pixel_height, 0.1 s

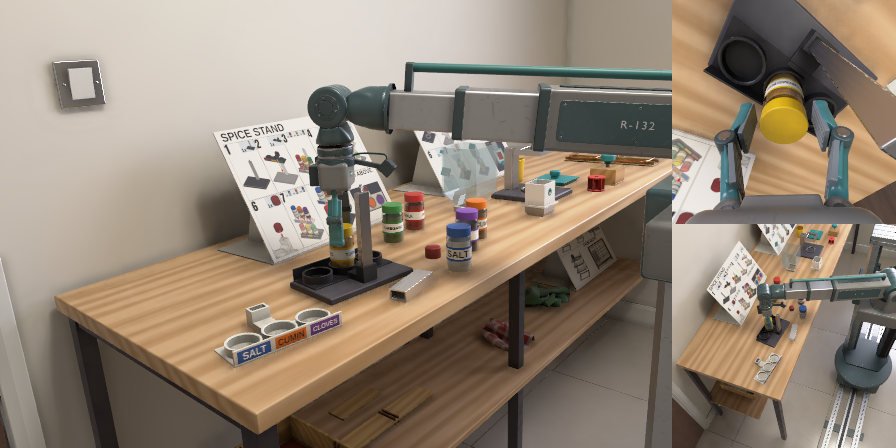R -13 303 1013, 0 100 0, -22 0 -98, 57. Base. Camera 391, -2 27 96, 100 7 0

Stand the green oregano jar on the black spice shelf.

R340230092500500500500
